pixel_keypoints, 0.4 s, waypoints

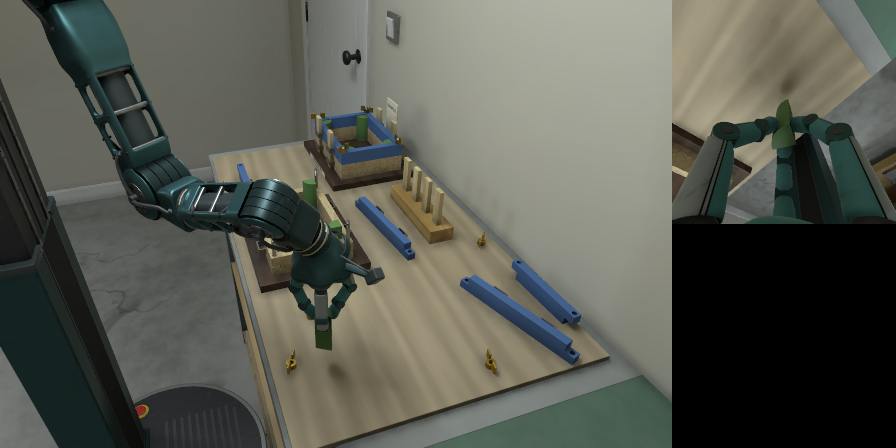R -21 150 813, 2 83 56, -86 30 -41, 17, tips 0 -17 151, 14 8 151, -15 9 151. Base. Camera 709, -2 -83 -56

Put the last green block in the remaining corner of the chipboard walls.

R469472490490562481474575482t500527483i469481475m531481475
